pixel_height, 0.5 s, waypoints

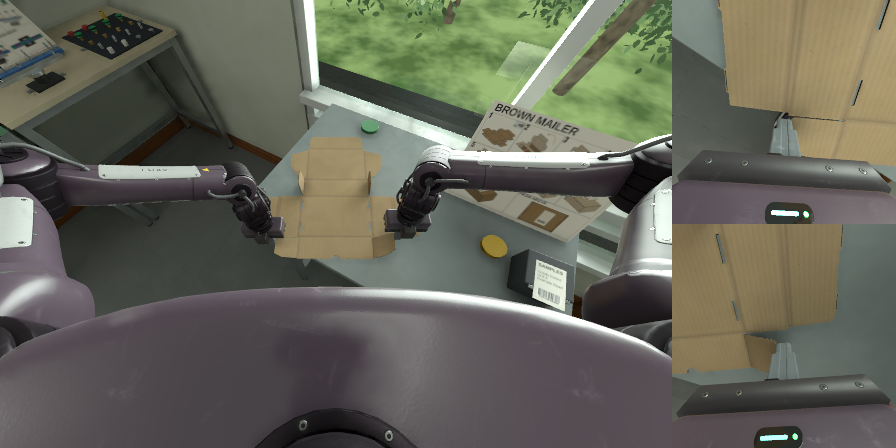R 188 624 275, 1 100 0, 100 -1 -1, 0. L -206 668 277, -1 100 0, 100 1 0, 0. Base. Head 0 63. Camera 680, 0 89 45, 100 0 0

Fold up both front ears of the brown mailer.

R364234052500499511501 L272239011500500499500 B500500500 E500500
